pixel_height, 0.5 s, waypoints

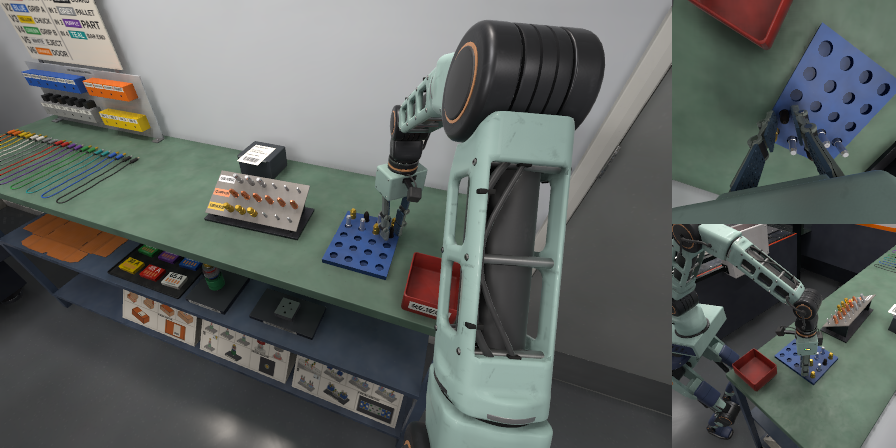R 142 527 577, -1 100 0, -91 -1 -42, 27. Base. Camera 562, 0 66 75, 100 0 0

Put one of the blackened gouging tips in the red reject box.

R391228036501500500473 B500500500
